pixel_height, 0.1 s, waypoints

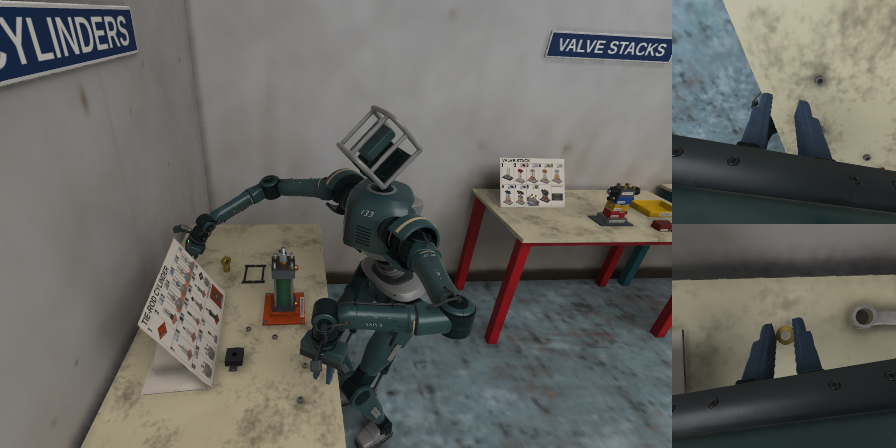R -577 915 1262, -50 85 -16, -30 0 95, 19. L 8 814 662, 1 100 0, -91 0 41, 25. Base. Camera 967, 2 48 88, 100 -5 0

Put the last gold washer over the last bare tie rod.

R193255122500433500497 L322375153 B500500500
